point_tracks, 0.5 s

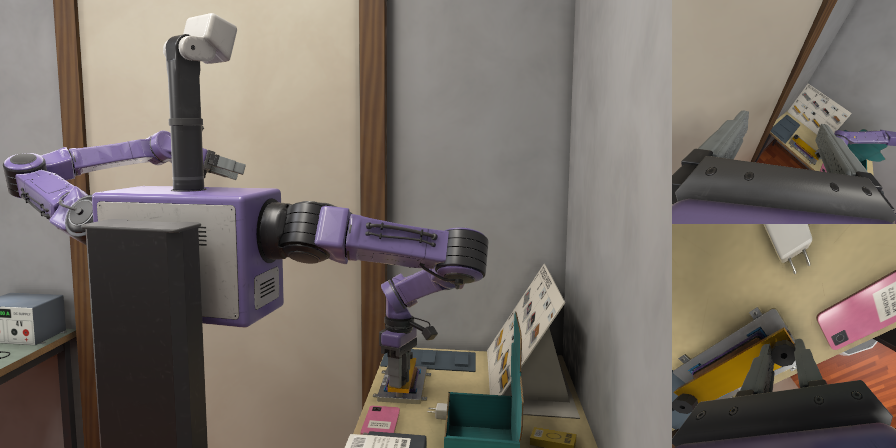R 150 368 1589, 1 99 14, -53 13 -84, 31. L -270 -143 1824, 92 27 28, 31 -7 -95, 94. Base. Camera 1446, -1 -99 -14
0: (398.3, 329.3, 1.572)
1: (403.0, 374.7, 1.611)
2: (393.4, 381.6, 1.568)
10: (192.7, 157.1, 1.790)
11: (239.6, 167.3, 1.770)
12: (232.3, 173.3, 1.878)
base: (0.000, 0.000, 0.000)

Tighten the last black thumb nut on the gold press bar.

0: (398.6, 329.4, 1.571)
1: (410.9, 376.1, 1.601)
2: (386.1, 380.3, 1.577)
10: (192.9, 157.1, 1.790)
11: (239.7, 167.3, 1.770)
12: (232.4, 173.3, 1.878)
